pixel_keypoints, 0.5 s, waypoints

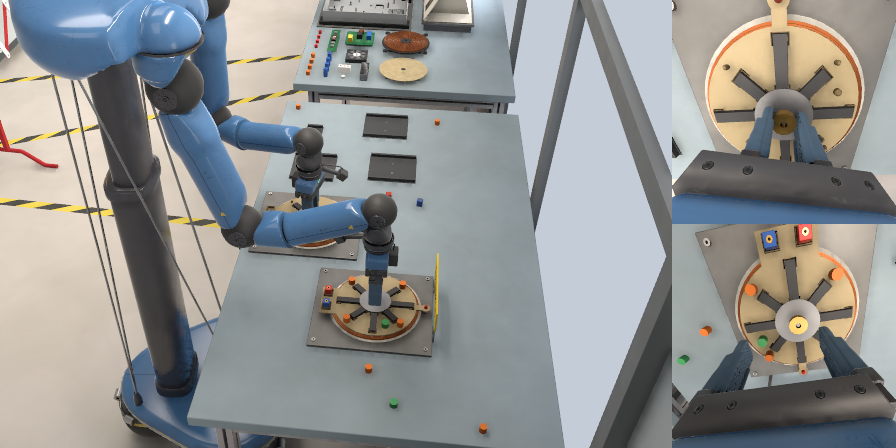R 93 143 1685, 0 76 65, 10 -64 76, 86. L -69 -37 1983, 0 76 65, -33 61 -72, 29. Base. Camera 2174, 0 -76 -65

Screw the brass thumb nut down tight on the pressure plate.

R541533500 L473426500470489497478468502 B500500500
